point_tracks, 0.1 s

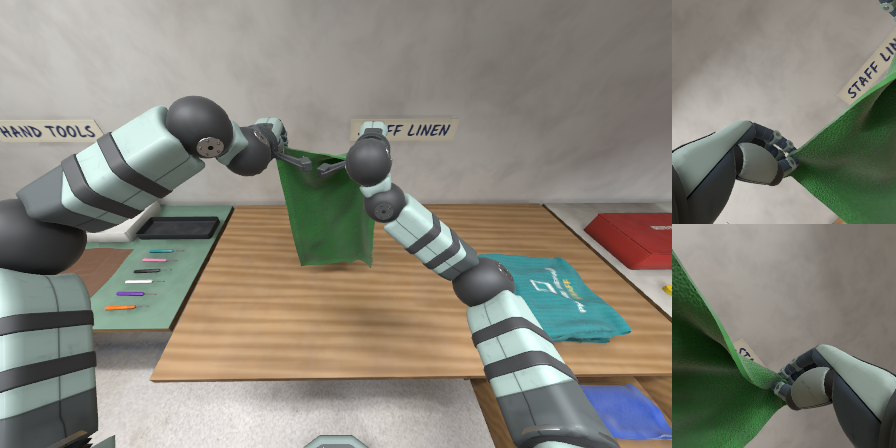R 78 -171 534, 18 11 98, 10 -99 10, 0, tips 12 39 102, 15 51 106, 2 48 105, -11 43 102. L -128 -173 530, -3 17 99, 3 99 -16, 0, tips 16 -37 103, 22 -47 105, 4 -46 105, -11 -41 102. Base. Head 0 42. Camera 1534, 0 -74 -67
0: (366.2, 121.7, 0.417)
1: (367.9, 153.9, 0.534)
2: (368.7, 145.7, 0.535)
3: (0.012, 0.039, 0.102)
4: (0.015, 0.051, 0.106)
5: (0.002, 0.048, 0.105)
6: (-0.011, 0.043, 0.102)
10: (265.5, 115.5, 0.412)
11: (279.5, 152.1, 0.528)
12: (279.6, 144.1, 0.531)
13: (0.016, -0.037, 0.103)
14: (0.022, -0.047, 0.105)
15: (0.004, -0.046, 0.105)
16: (-0.011, -0.041, 0.102)
base: (0.000, 0.000, 0.000)
head: (0.001, 0.732)

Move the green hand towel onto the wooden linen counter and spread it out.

0: (366.9, 127.9, 0.409)
1: (368.6, 158.8, 0.526)
2: (369.3, 150.4, 0.527)
3: (0.016, 0.060, 0.090)
4: (0.016, 0.031, 0.098)
5: (0.004, 0.040, 0.101)
10: (264.1, 121.1, 0.403)
11: (278.7, 156.7, 0.520)
12: (278.8, 148.4, 0.523)
13: (0.016, -0.060, 0.091)
14: (0.017, -0.032, 0.098)
15: (0.004, -0.038, 0.101)
